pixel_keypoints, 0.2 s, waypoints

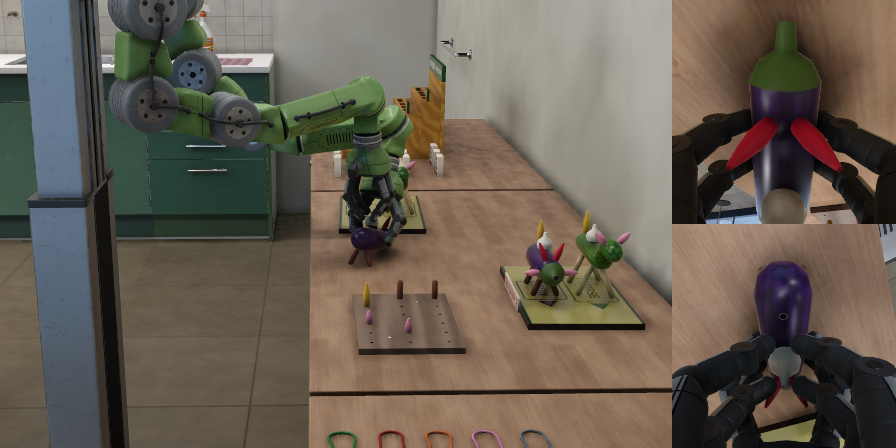R 73 -25 2064, 5 92 38, -92 -10 37, 10, tips 18 -13 147, 18 13 146, -18 14 146, -18 -14 147. L 84 30 2106, -16 98 -12, 92 10 -37, 39, tips 19 27 146, 18 -28 146, -18 -30 146, -18 29 146. Base. Camera 646, 0 -96 -27

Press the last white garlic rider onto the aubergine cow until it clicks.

R531395498542475499525472500t500500500i500500500m500500500r500499500 L545439500547520501527516499t500476491i500533486m500534486r500465486
